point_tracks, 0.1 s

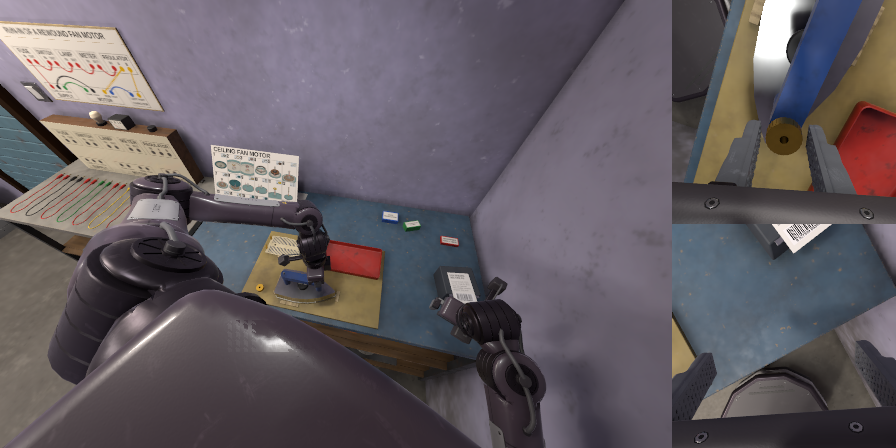R 306 245 576, 20 37 91, 81 46 -37, 110. L -61 179 749, 0 63 78, -8 -78 62, 36. Head 36 51. Camera 839, 0 -63 -78
0: (471.1, 319.5, 0.467)
1: (430.3, 303.7, 0.599)
2: (481.5, 335.1, 0.552)
10: (314.0, 258.9, 0.655)
11: (316.5, 269.4, 0.766)
12: (317.0, 284.9, 0.732)
head: (0.629, 0.891)

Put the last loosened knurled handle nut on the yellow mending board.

0: (471.1, 319.6, 0.467)
1: (430.3, 303.8, 0.600)
2: (481.5, 335.1, 0.552)
10: (313.8, 258.8, 0.656)
11: (320.2, 270.0, 0.765)
12: (312.8, 284.3, 0.733)
head: (0.627, 0.892)
